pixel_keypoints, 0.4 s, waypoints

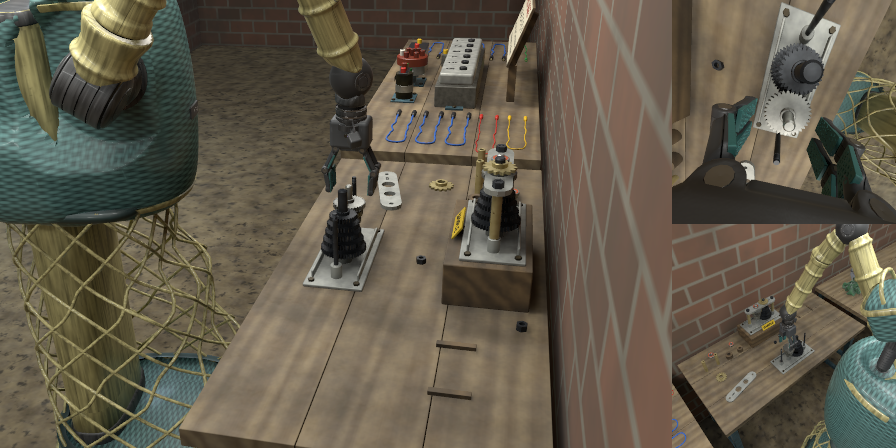R 33 -85 1581, 1 89 45, -97 -9 21, 77. Base. Camera 784, -3 -90 -44

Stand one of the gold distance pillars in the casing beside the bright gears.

R542322520555403522528400517 B500500500
